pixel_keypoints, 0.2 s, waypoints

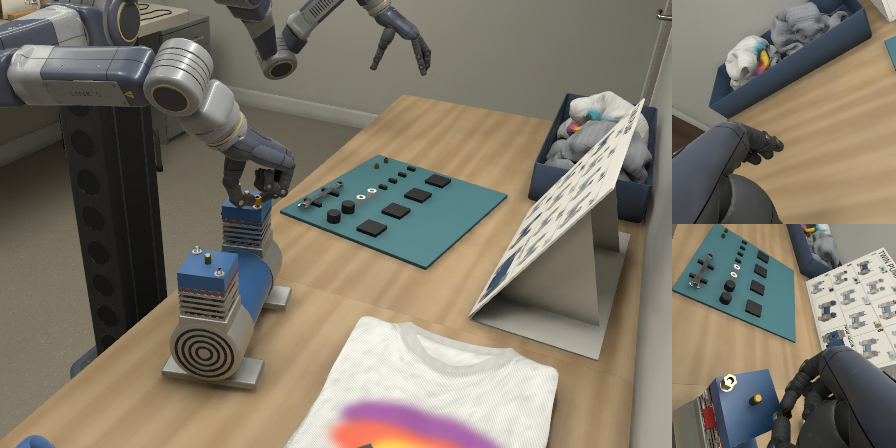R -108 -24 957, -5 87 49, 81 -25 53, 1, tips 18 35 106, 19 56 108, 6 45 63, -10 43 56, -22 42 51. L 149 -369 1606, -5 87 48, -99 -11 11, 96, tips 15 12 123, 21 -106 124, 4 -106 125, -13 -107 122, -28 -104 102. Base. Camera 1425, 5 -87 -49

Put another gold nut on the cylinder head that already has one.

R422353500415476498430470501t493499500i507503500m500500503r500499503l500499502 L566189500537263501586269500 B500500500
